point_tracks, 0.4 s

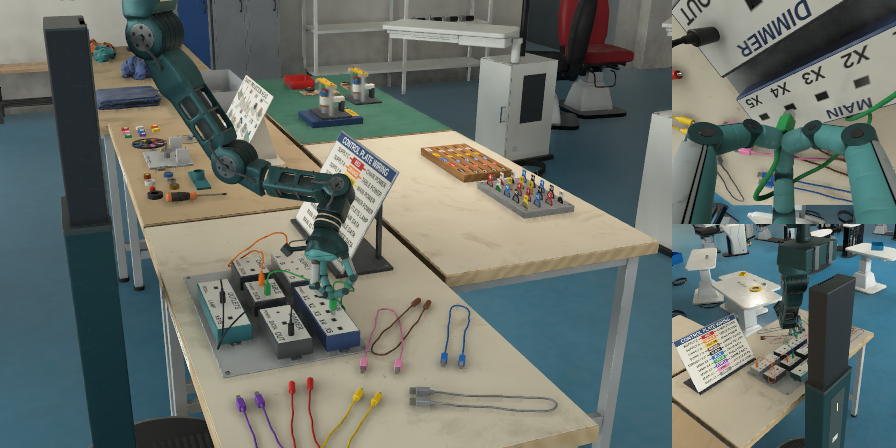R -6 166 1795, 14 98 15, 64 -20 74, 1, tips 0 -10 138, 6 3 134, -8 5 139. Base. Camera 1744, 0 -93 -37
0: (324.8, 244.7, 1.777)
1: (329.2, 298.0, 1.787)
2: (335.2, 295.5, 1.803)
3: (0.000, -0.010, 0.138)
4: (0.006, 0.003, 0.134)
5: (-0.008, 0.005, 0.139)
base: (0.000, 0.000, 0.000)

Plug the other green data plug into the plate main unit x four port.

0: (325.2, 246.2, 1.778)
1: (329.7, 299.4, 1.788)
2: (335.4, 296.9, 1.803)
3: (0.000, -0.001, 0.132)
4: (0.001, 0.000, 0.130)
5: (0.005, -0.002, 0.129)
